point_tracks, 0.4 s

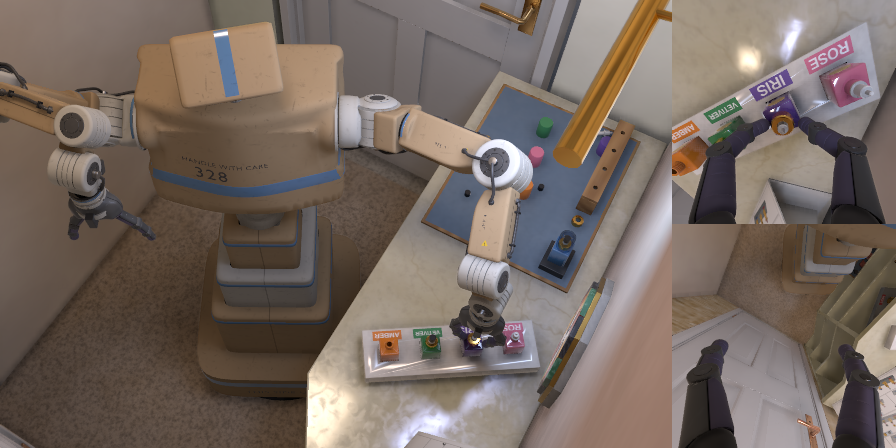R -428 20 1544, 2 47 88, 100 1 -3, 126, tips 0 -74 146, 0 74 147. L 295 244 1718, 2 46 89, 93 31 -19, 33, tips 0 25 146, 0 -25 146. Base. Camera 2571, -2 -47 -88
0: (93.3, 202.6, 1.439)
1: (73.2, 233.4, 1.546)
2: (149.1, 233.9, 1.543)
3: (0.000, -0.074, 0.146)
4: (0.000, 0.074, 0.147)
10: (481.4, 317.5, 1.612)
11: (485.8, 342.1, 1.714)
12: (461.7, 333.7, 1.723)
13: (0.000, 0.025, 0.146)
14: (0.000, -0.025, 0.146)
base: (0.000, 0.000, 0.000)

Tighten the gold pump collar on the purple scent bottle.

0: (93.4, 202.5, 1.439)
1: (73.4, 233.3, 1.546)
2: (149.2, 233.9, 1.542)
10: (481.8, 317.2, 1.614)
11: (484.0, 331.3, 1.726)
12: (463.5, 343.6, 1.714)
